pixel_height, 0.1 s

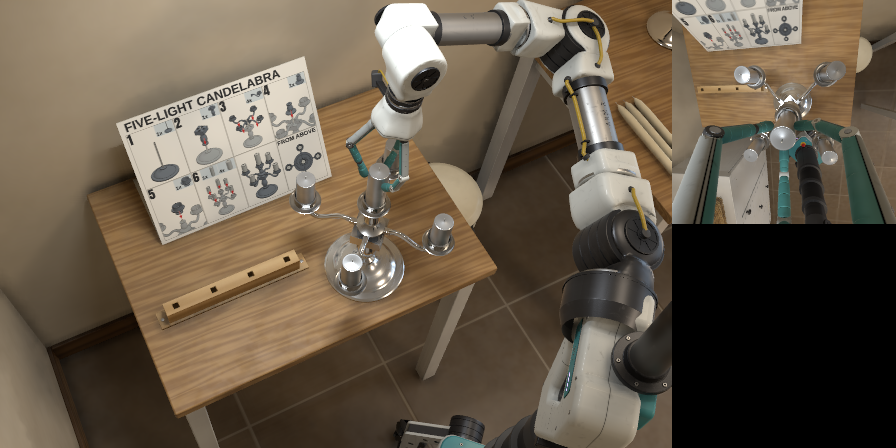R 125 1185 792, -10 99 -4, 99 10 -9, 36, tips 0 -24 199, 21 12 199, -21 13 199. Base. Camera 1552, 3 86 50, 100 -4 0

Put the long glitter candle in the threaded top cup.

R378171374500500500503t500498500i502501500m499501500 B500500500
